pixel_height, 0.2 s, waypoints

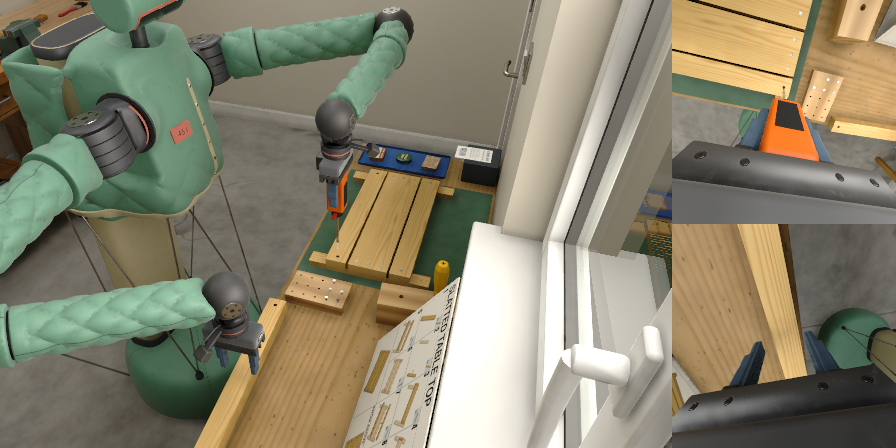R -201 929 665, 0 100 0, -96 0 27, 57. L 2 771 1034, 2 100 0, -32 0 -95, 42. Base. Camera 1009, 0 64 77, 100 0 0

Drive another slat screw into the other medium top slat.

R239363079500500499500 L336198228500500500491 B501501500
